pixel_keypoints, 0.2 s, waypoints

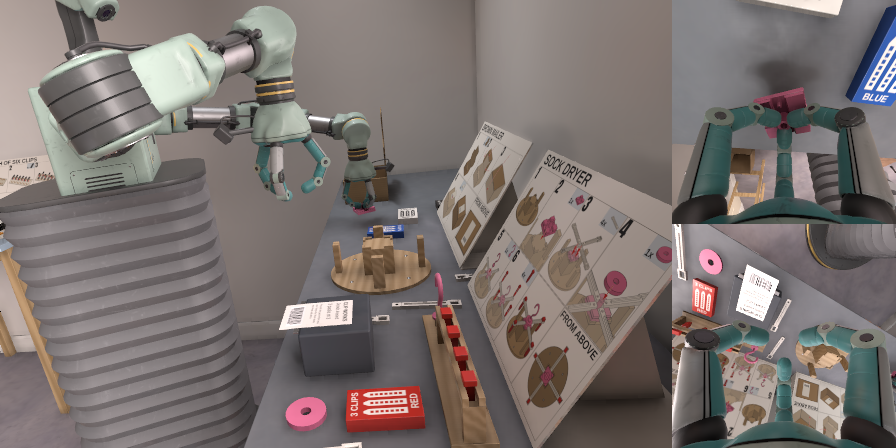R -73 -46 727, 12 94 31, 14 -32 94, 36, tips 0 -26 132, 22 13 132, -22 13 132. L 84 -51 1352, 12 94 32, 49 22 -84, 9, tips 0 12 132, 11 -6 132, -12 -6 133. Base. Camera 431, -12 -94 -31

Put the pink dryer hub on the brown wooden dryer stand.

R443346499451465496459450503t500499500i500500500m500500500 L517404461523465465520463460t500498499i495502497m505502497 B500500500
